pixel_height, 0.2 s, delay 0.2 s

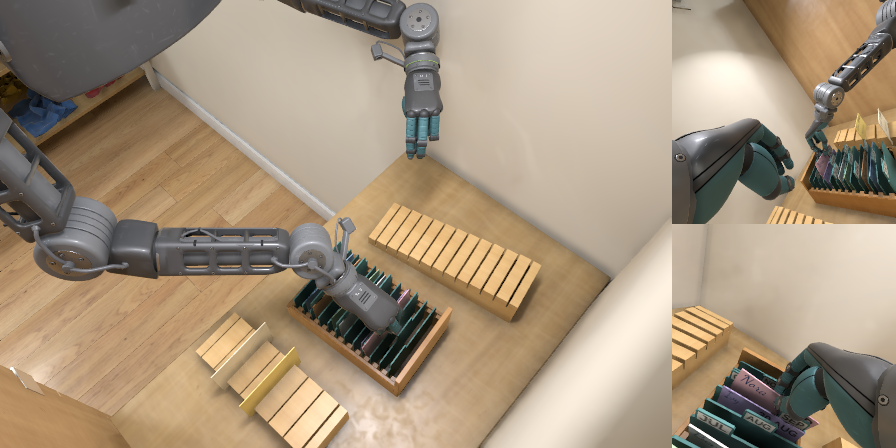R 30 926 348, 16 99 2, 76 -11 -64, 0, tips 15 41 123, 24 54 125, 6 53 124, -10 42 56. L 96 771 617, -1 86 -51, 0 51 86, 8, tips 15 -35 124, 24 -58 125, 6 -58 125, -10 -40 66. Base. Camera 1063, -6 86 51, 100 7 0

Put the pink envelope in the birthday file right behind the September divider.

R388317115489503508500t501509497i499496499m501497498r500500500 L414149293t500500500i500500500m500500500r500500500 B500500500
